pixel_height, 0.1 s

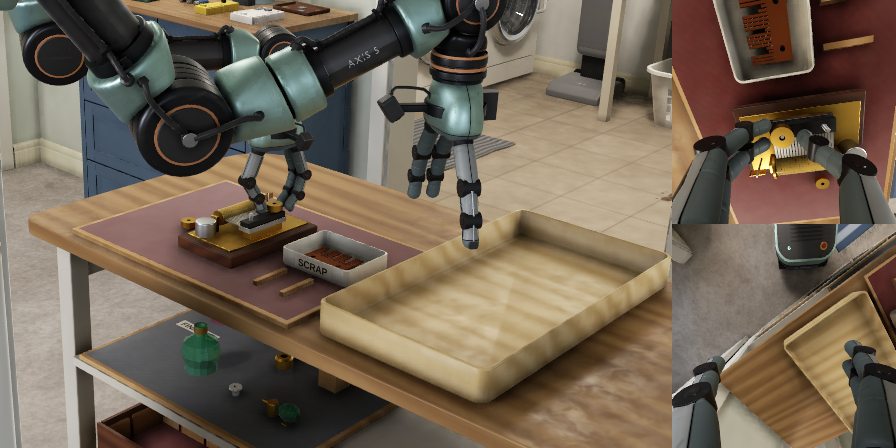R 138 436 1148, 0 100 0, -26 -1 97, 126, tips 0 -75 146, 12 74 147, -12 74 147. L -72 613 1619, 0 100 0, -80 0 -60, 28, tips 0 23 146, 12 -22 147, -12 -22 147. Base. Camera 693, 1 37 93, 100 -4 0

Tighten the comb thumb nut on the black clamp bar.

R445208257 L273200080500444500501t500500500i500500500m500500500 B500500500
